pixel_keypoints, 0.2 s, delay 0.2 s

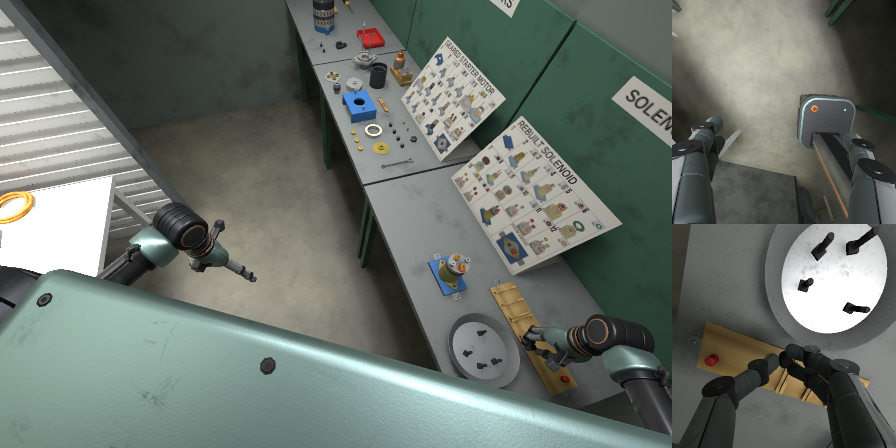R 521 323 724, -2 48 88, -66 -67 35, 6, tips 0 -13 145, 12 10 146, -12 10 147. L -288 122 717, 0 50 87, 97 21 -12, 126, tips 0 75 145, 12 -74 147, -12 -74 147. Base. Camera 1660, 0 -50 -86

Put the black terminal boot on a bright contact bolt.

R704613513676634513669626509t500505498i500497499m500496498 L370540500 B500500500
